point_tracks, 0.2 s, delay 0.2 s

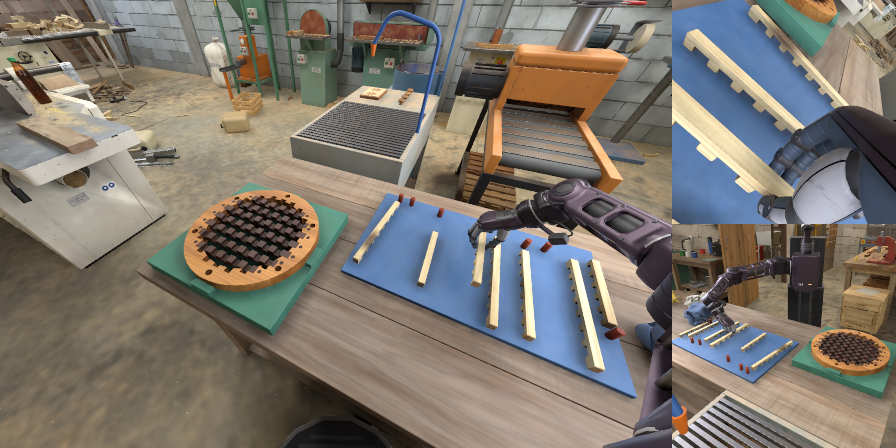R 376 54 613, 1 72 70, -89 -31 33, 12, tips 13 26 104, 20 51 105, 6 51 106, -8 35 47, -18 35 43. Base. Camera 536, 0 -71 -70
0: (502.8, 208.6, 0.529)
1: (487.0, 245.9, 0.608)
2: (473.6, 241.7, 0.619)
3: (0.013, 0.026, 0.104)
4: (0.020, 0.051, 0.105)
5: (0.006, 0.051, 0.106)
6: (-0.008, 0.035, 0.047)
7: (-0.018, 0.035, 0.043)
base: (0.000, 0.000, 0.000)

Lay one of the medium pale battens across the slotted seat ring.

0: (483.7, 205.1, 0.525)
1: (467.6, 242.0, 0.606)
2: (459.3, 239.3, 0.613)
3: (0.014, 0.037, 0.102)
4: (0.019, 0.046, 0.103)
5: (0.005, 0.045, 0.103)
6: (-0.009, 0.036, 0.046)
7: (-0.018, 0.036, 0.043)
